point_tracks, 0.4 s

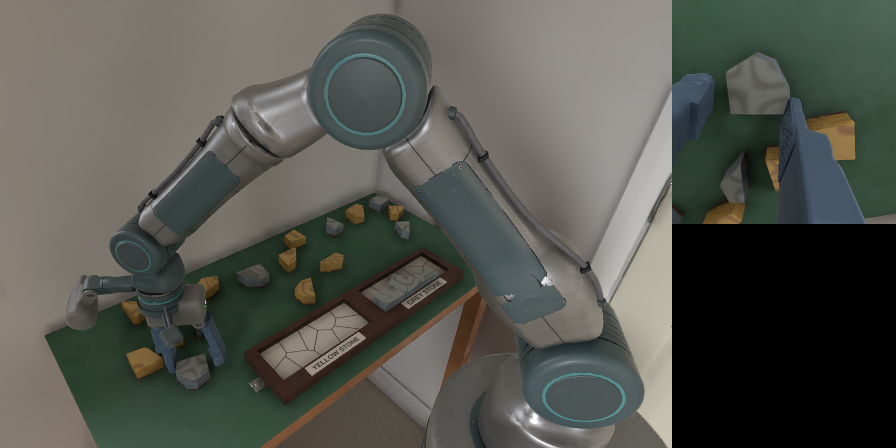R -266 227 749, -5 83 56, -99 5 -16, 61. Base. Camera 643, 5 -83 -55
0: (163.6, 307.4, 0.682)
1: (200.3, 357.3, 0.755)
2: (149.7, 362.1, 0.742)
base: (0.000, 0.000, 0.000)

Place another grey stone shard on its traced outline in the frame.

0: (164.4, 309.4, 0.684)
1: (195.3, 359.5, 0.756)
2: (156.1, 363.2, 0.746)
